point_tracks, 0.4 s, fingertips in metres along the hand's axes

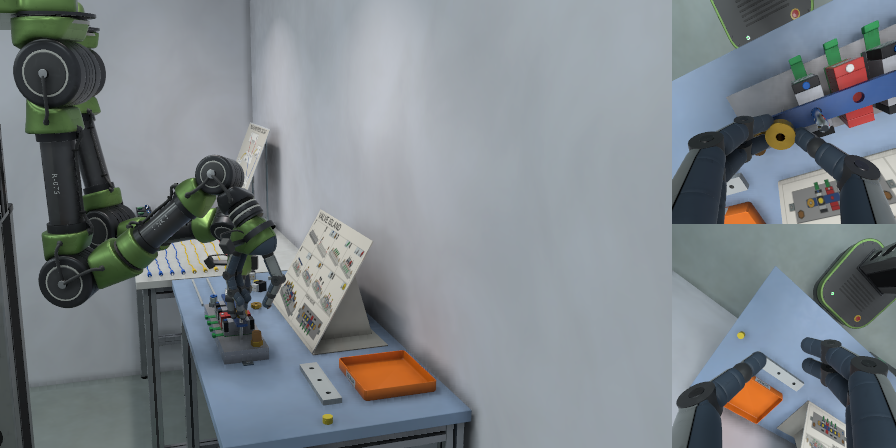R -151 137 1343, 0 98 21, -88 -10 46, 35, tips 0 -27 145, 12 25 147, -12 25 147. L -224 204 1707, -1 99 16, 18 -16 97, 20, tips 0 17 145, 12 -19 146, -12 -21 147. Base. Camera 1453, 0 -98 -21
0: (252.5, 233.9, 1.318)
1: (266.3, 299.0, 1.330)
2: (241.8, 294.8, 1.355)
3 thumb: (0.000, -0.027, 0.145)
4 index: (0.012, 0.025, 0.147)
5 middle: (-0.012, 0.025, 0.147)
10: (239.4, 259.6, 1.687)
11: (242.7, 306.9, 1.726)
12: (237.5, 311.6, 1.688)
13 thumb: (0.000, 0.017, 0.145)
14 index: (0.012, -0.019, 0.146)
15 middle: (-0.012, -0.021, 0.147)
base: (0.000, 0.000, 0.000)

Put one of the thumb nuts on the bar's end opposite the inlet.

0: (252.7, 233.9, 1.318)
1: (266.6, 299.1, 1.330)
2: (241.8, 294.8, 1.355)
3 thumb: (0.000, -0.027, 0.146)
4 index: (0.012, 0.026, 0.147)
10: (239.5, 262.9, 1.689)
11: (241.9, 311.1, 1.721)
12: (238.6, 314.0, 1.697)
13 thumb: (0.000, 0.006, 0.141)
14 index: (0.012, -0.011, 0.144)
15 middle: (-0.012, -0.009, 0.143)
